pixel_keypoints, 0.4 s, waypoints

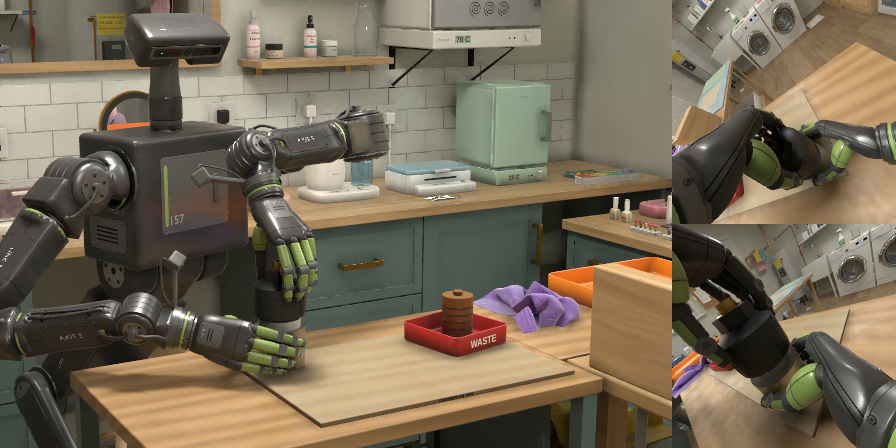R -94 189 1792, 73 24 64, 64 7 -76, 75, tips 22 5 125, 22 96 127, 6 93 125, -12 91 121, -28 93 108. L -95 98 1772, -1 98 20, -56 -17 81, 73, tips 15 -4 125, 21 -91 125, 4 -93 125, -13 -88 121, -28 -89 109. Base. Camera 600, 0 -98 -21

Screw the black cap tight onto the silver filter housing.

R383660500425675498456688504t496548490i499477502m498484498r501495500l500500500 L439492501428594498453611504t500465495i499520499m500512499r500505500l500500500
